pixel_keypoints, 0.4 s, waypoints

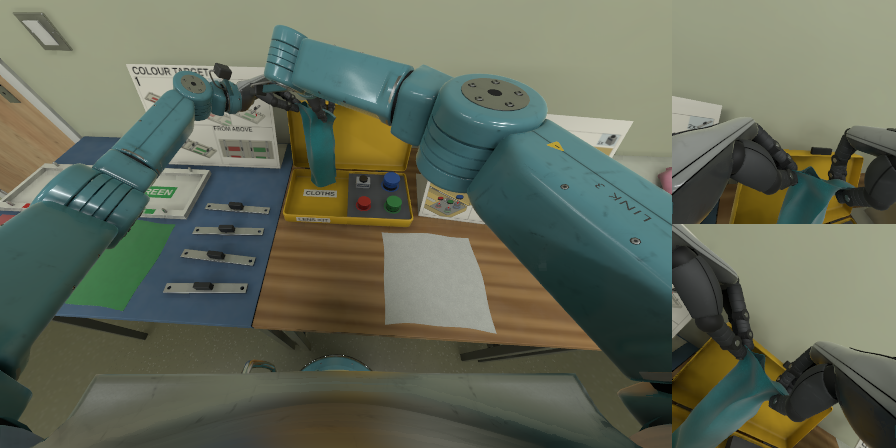R -26 -274 555, 15 36 92, 27 -91 31, 0, tips 15 35 124, 21 49 125, 4 52 125. L -105 -304 568, 89 26 38, -5 87 -48, 0, tips 13 -36 125, 21 -48 125, 4 -49 124. Base. Head 0 55. Camera 555, 0 -57 -82

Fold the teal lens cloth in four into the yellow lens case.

R483286563489357549491351546t500507498i499495498m500499500 L412309523458348534460341534t503493498i500504499 B500500500 E500500
